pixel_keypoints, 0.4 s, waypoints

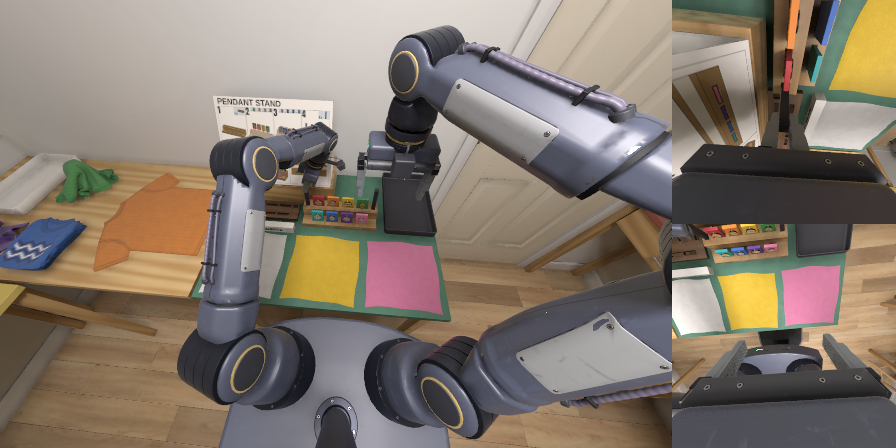R 110 -66 458, 0 57 82, 100 7 -5, 110. L -112 -136 829, -33 51 79, -9 82 -57, 13. Base. Head 5 55. Camera 759, 0 -57 -82

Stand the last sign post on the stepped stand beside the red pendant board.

L477409501468451497470437505 B500500500 E500500
